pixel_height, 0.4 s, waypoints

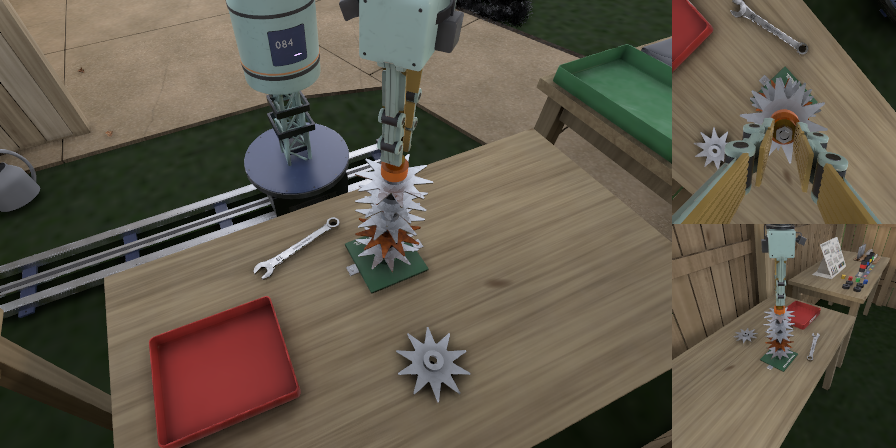R 79 411 483, 0 100 0, 47 0 88, 27. Camera 741, -3 79 62, 100 4 0

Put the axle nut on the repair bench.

R396143329500576500500
